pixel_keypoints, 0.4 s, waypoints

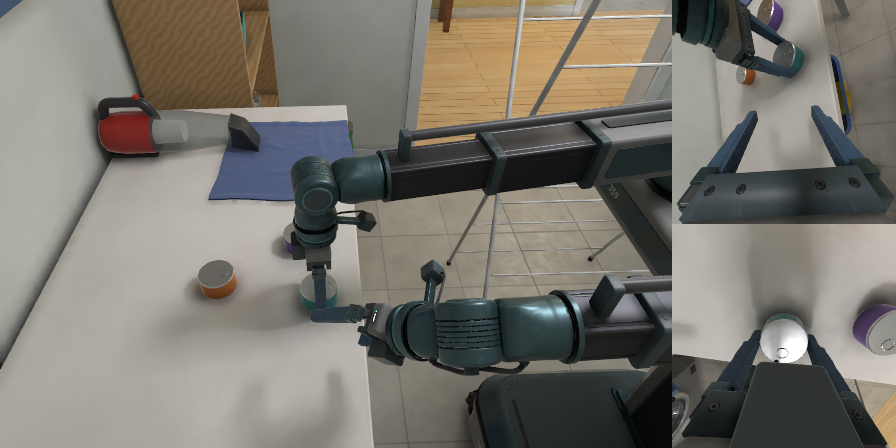R -30 116 839, 1 72 69, -11 -69 72, 65. L 10 153 692, -54 17 83, 78 48 41, 80. Camera 696, -2 -72 -70

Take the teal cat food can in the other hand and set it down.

R480527501484631494479565507 L558656500
